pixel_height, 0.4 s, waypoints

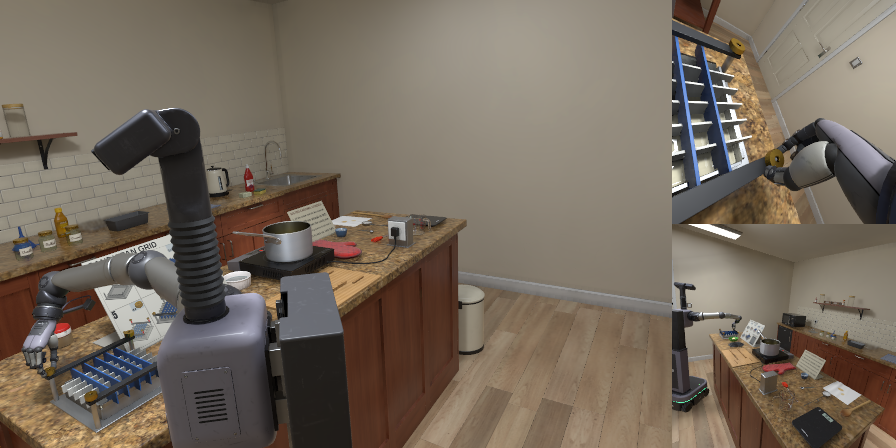R -734 565 978, -1 100 0, -10 0 -100, 11, tips 13 23 105, 13 56 106, 5 36 62, -9 33 55. Base. Camera 657, -2 26 97, 100 8 0

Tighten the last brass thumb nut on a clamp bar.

R048368092500500500489t502517494i503482493m500500497r500500497 B500500500
